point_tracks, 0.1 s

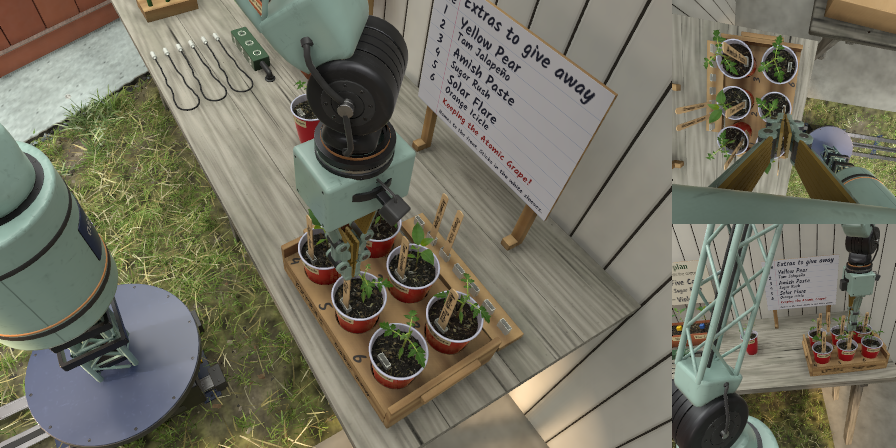R 18 59 754, -1 60 80, -86 41 -31, 0. Base. Camera 1672, 1 -59 -80
0: (349.7, 213.3, 0.657)
1: (352.6, 259.1, 0.757)
2: (341.0, 264.9, 0.750)
base: (0.000, 0.000, 0.000)

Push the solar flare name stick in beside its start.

0: (348.0, 221.7, 0.672)
1: (351.4, 265.6, 0.772)
2: (340.3, 271.3, 0.765)
